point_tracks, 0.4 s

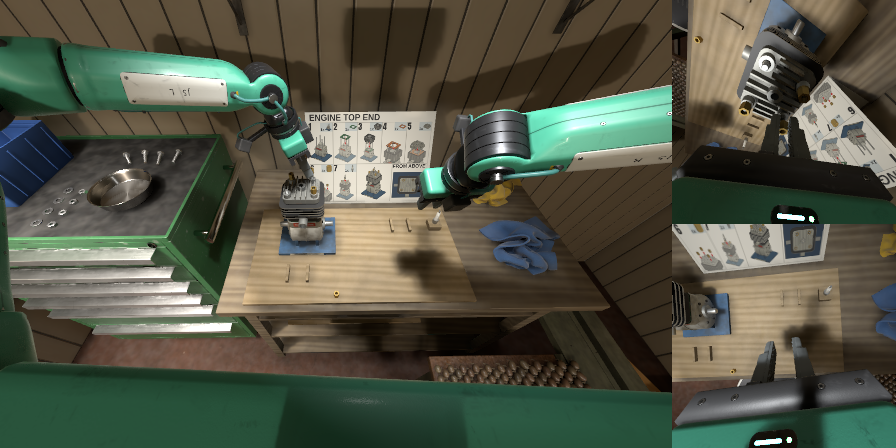R 199 -45 524, -5 27 96, 99 -9 7, 23. L -72 -133 609, 27 52 81, -36 -73 59, 12. Base. Head 2 50. Camera 641, 0 -64 -77
0: (458.1, 177.1, 0.409)
1: (418.6, 202.9, 0.523)
2: (437.9, 201.3, 0.526)
10: (285.0, 129.0, 0.512)
11: (304.2, 165.5, 0.618)
12: (307.9, 173.2, 0.600)
base: (0.000, 0.000, 0.000)
head: (0.041, 0.878)

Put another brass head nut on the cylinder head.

0: (457.6, 176.8, 0.409)
1: (418.2, 202.7, 0.523)
2: (437.6, 201.1, 0.527)
10: (285.9, 134.2, 0.521)
11: (305.3, 170.7, 0.624)
12: (307.6, 175.5, 0.612)
